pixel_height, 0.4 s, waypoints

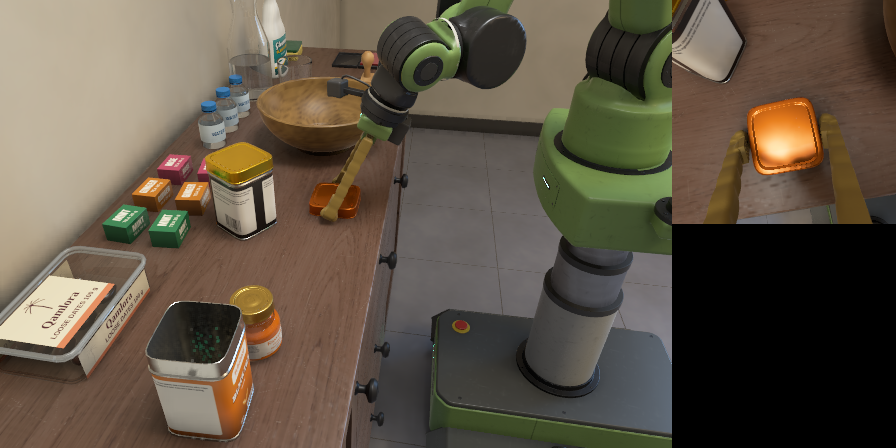R -2 445 711, -40 91 7, 18 1 98, 81. Camera 462, 0 57 82, 100 0 0

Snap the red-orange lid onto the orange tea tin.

R304210079499499503491
